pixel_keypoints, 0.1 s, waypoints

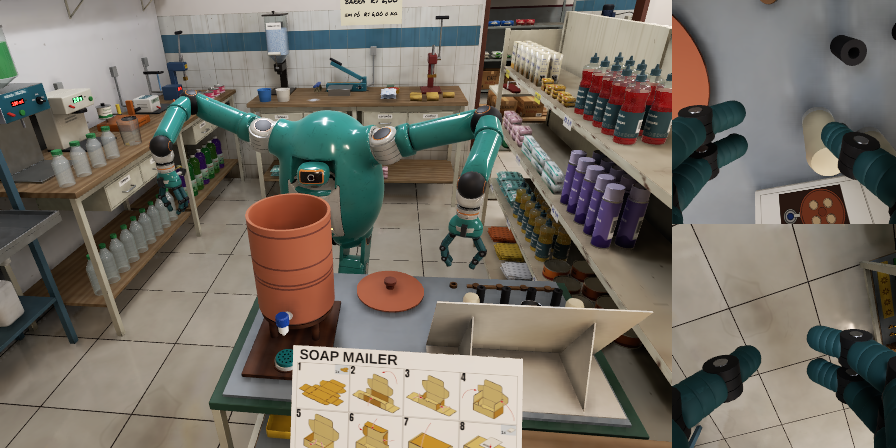R -583 -56 1611, 4 88 47, 92 15 -35, 28, tips 0 -23 145, 12 22 146, -12 22 147. L 355 107 1264, 1 89 46, 91 18 -36, 46, tips 0 32 145, 12 -31 147, -12 -31 147. Base. Camera 1666, -4 -88 -47

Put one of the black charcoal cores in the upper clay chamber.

R332430500333474501346477499t500500500i500500500m500500500 L642515514647571518626567509t500499500i500500500m500500500 B500500500
